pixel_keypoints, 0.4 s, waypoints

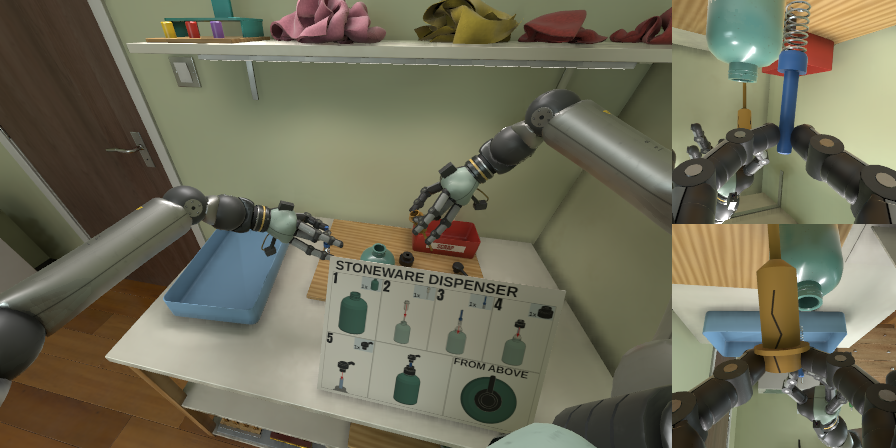R 202 -27 619, -65 56 51, -4 65 -76, 19, tips 0 -20 145, 23 78 145, 0 17 146, -23 78 145. L -30 16 637, 86 17 49, -31 -58 75, 5, tips 0 13 144, 23 -78 145, 0 -9 146, -23 -82 144. Base. Head -20 38. Camera 625, 0 -79 -62

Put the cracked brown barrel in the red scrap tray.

R616439561583482572584492594t500515494i500500500m500476489r500500500 L442495500486504496489511505t500492497i500500500m500513495r500500500 B500500500 E501500
